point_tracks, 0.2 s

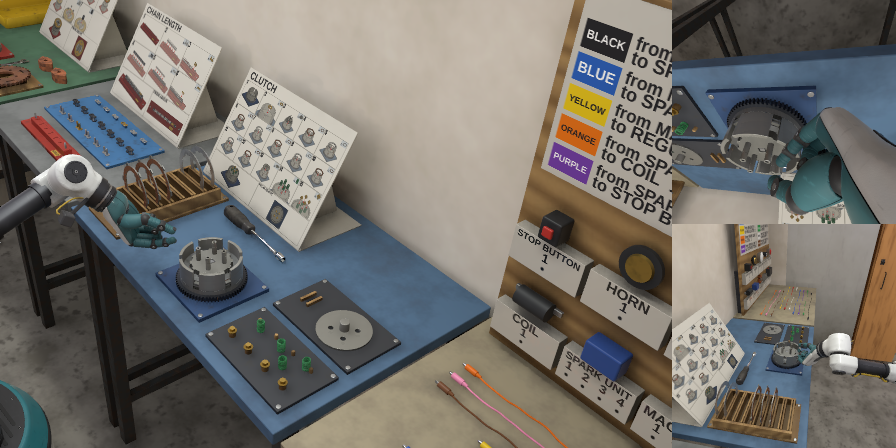R -338 22 1463, 99 16 2, -13 72 68, 3, tips 15 34 124, 16 60 125, 6 44 71, -10 41 64, -22 40 57. Base. Camera 1852, 7 -82 -57
0: (109.8, 224.4, 1.461)
1: (168.3, 229.9, 1.456)
2: (168.6, 237.9, 1.471)
3: (0.015, 0.034, 0.124)
4: (0.016, 0.060, 0.125)
5: (0.006, 0.044, 0.071)
6: (-0.010, 0.041, 0.064)
7: (-0.022, 0.040, 0.057)
base: (0.000, 0.000, 0.000)

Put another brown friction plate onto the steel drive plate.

0: (121.9, 196.7, 1.490)
1: (175.2, 215.9, 1.477)
2: (173.8, 223.8, 1.492)
3: (0.016, 0.033, 0.124)
4: (0.015, 0.060, 0.125)
5: (0.006, 0.043, 0.072)
6: (-0.010, 0.041, 0.065)
7: (-0.021, 0.040, 0.058)
